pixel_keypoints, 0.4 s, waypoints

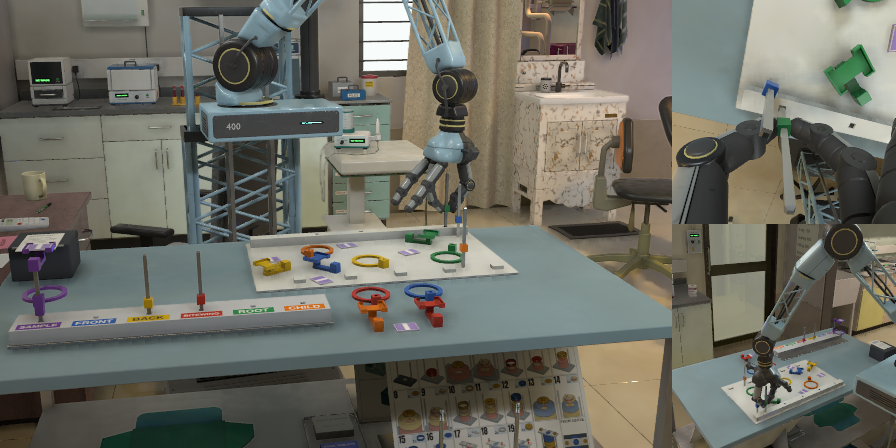R 262 -47 1811, -4 97 25, -92 6 -40, 8, tips 0 -17 175, 30 116 164, 0 14 177, -30 119 161. Base. Camera 524, -1 -96 -27

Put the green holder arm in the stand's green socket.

R611351486611426485604426487t500521491i500493505m500468483r500488508 B500500500
